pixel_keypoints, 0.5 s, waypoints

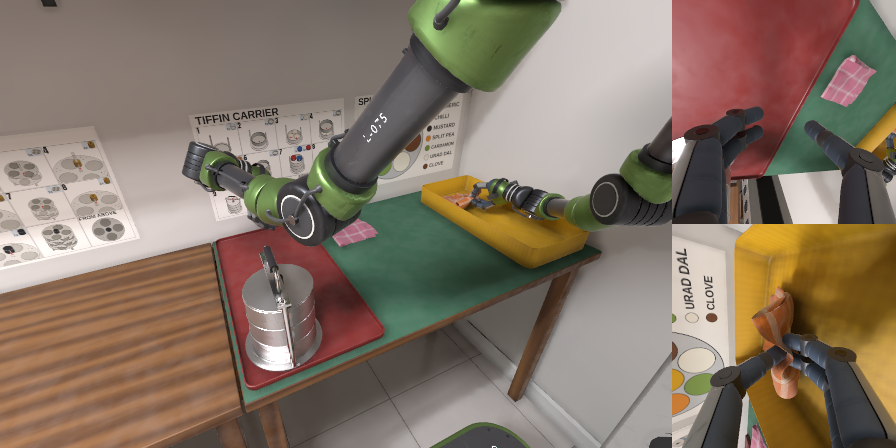R 510 -96 1153, -32 11 94, 48 88 6, 0, tips 0 -5 143, 12 7 145, -12 7 145. L -158 -20 838, 37 71 59, 65 -66 38, 45, tips 0 32 146, 12 -30 147, -12 -30 147. Base. Camera 570, -4 -86 -50

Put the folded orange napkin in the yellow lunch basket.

R663450499634458498639463499t500514493i500488495m500488494 L417435500450475502431500498t500500500i500500500m500499500
